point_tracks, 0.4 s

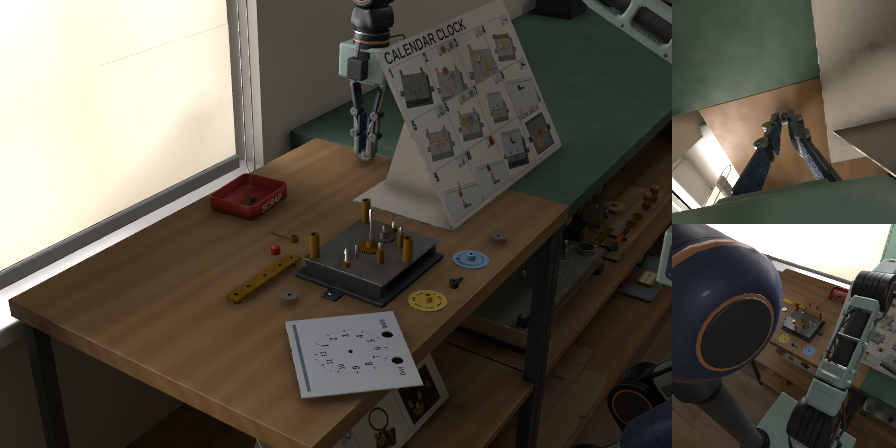R 55 -148 1645, -4 91 42, 82 27 -51, 12. Base. Camera 671, 0 -89 -46
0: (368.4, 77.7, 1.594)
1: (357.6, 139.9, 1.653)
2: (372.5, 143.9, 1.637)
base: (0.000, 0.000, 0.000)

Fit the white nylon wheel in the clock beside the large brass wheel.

0: (369.4, 36.3, 1.560)
1: (361.3, 102.1, 1.616)
2: (370.7, 104.3, 1.605)
